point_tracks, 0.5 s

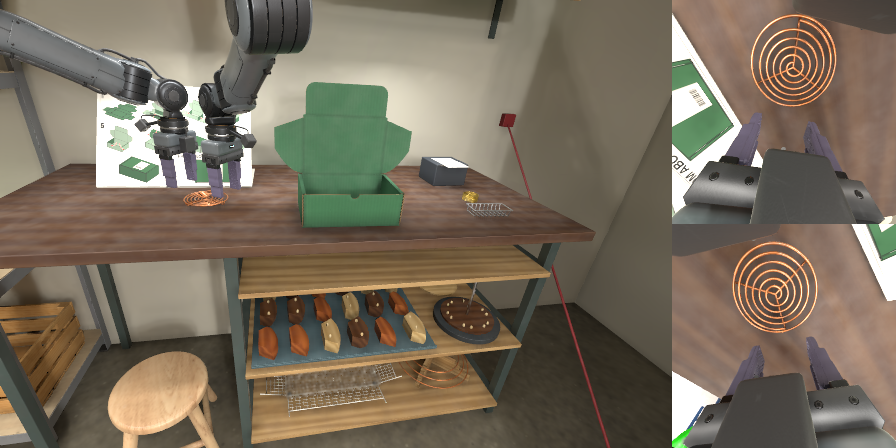R -276 -90 815, -6 90 43, 35 -38 85, 60. L -408 -119 857, -6 90 42, -35 38 -86, 60. Base. Camera 336, 6 -90 -43
0: (221.2, 138.9, 0.764)
1: (215.0, 191.9, 0.781)
2: (235.4, 182.7, 0.849)
10: (173.9, 131.7, 0.806)
11: (169.1, 182.2, 0.823)
12: (191.9, 174.3, 0.891)
base: (0.000, 0.000, 0.000)

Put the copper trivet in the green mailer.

0: (221.2, 139.3, 0.764)
1: (215.1, 192.3, 0.781)
2: (235.4, 183.1, 0.850)
10: (174.9, 131.7, 0.808)
11: (170.0, 182.0, 0.824)
12: (192.7, 174.1, 0.893)
